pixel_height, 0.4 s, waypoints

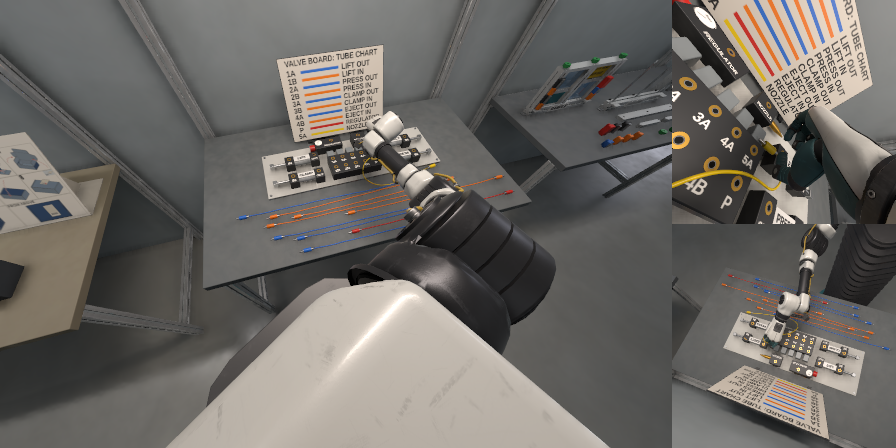R 162 616 739, 27 92 28, -38 -16 91, 9, tips 17 30 106, 17 65 108, 6 43 74, -10 41 66, -21 39 59. Base. Head -45 60. Camera 695, 0 87 50, 100 0 0

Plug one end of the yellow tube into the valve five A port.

R377139070497496535499t500500500i500500500m500500500r500500501l500500500 B500500500
